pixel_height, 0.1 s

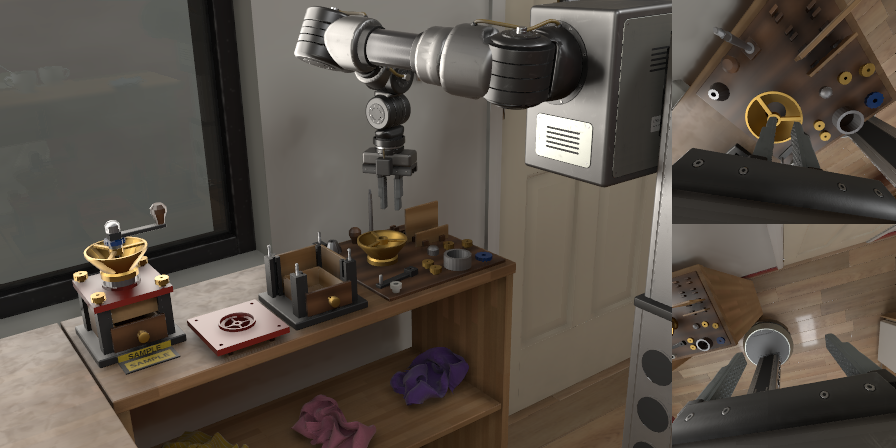R 531 307 1769, 0 100 0, 85 0 52, 110. L 94 539 1576, 0 100 0, 92 0 -40, 22. Base. Camera 674, -2 35 94, 100 5 0

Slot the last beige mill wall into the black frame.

R568073368 L402196134500526500500 B500500500
